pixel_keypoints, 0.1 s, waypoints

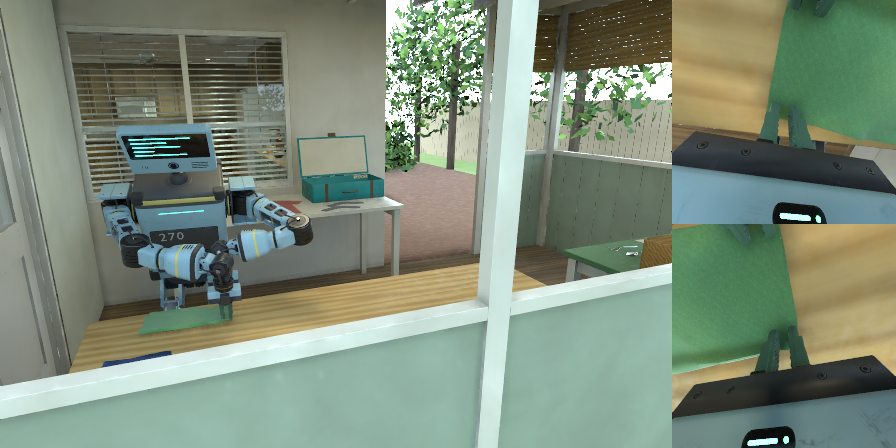R -391 333 1587, -1 92 39, 97 -9 25, 15. L -424 303 1697, 5 99 16, -97 9 -24, 14. Base. Camera 1547, -2 -96 -26

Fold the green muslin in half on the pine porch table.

R387594499386638500393636498 L386572499385618500391616498 B500500500
